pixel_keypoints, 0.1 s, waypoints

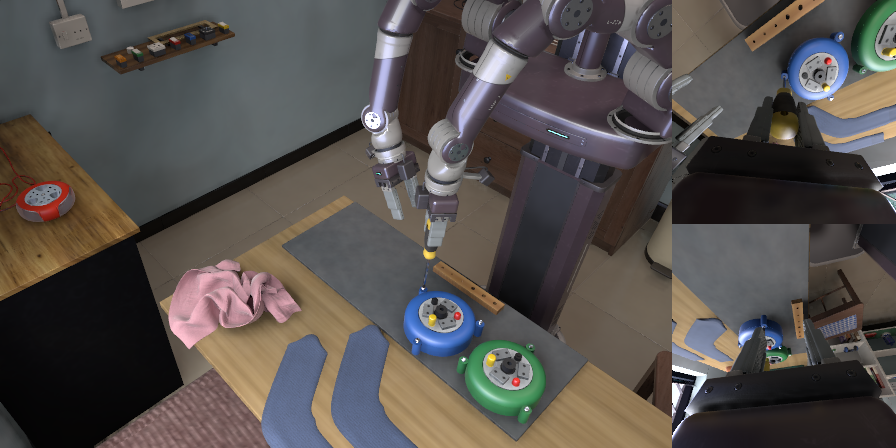R 163 -36 1256, 31 88 35, 74 -45 49, 52. L 199 19 1120, -2 74 67, 4 67 -74, 32. Base. Camera 976, 0 -75 -67

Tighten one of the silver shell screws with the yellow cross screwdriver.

R555403499559485500580465500 L604446504593522510598507496 B501500500
